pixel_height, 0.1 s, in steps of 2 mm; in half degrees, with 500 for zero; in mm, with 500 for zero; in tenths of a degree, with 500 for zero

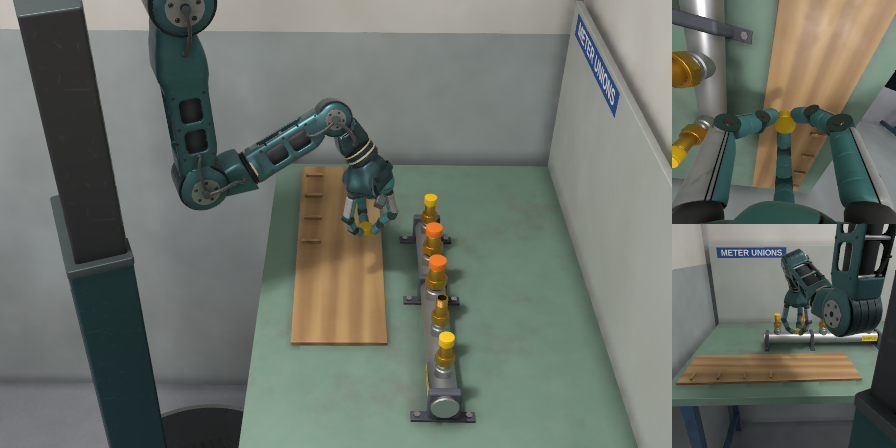R 59 1013 1355, -1 100 0, -95 -1 31, 18, tips 0 -16 151, 16 9 151, -16 9 151. Base. Camera 1960, 0 60 80, 100 0 0

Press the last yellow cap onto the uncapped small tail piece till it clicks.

R380234480499511499485t500521488i474485482m527485482 B500500500
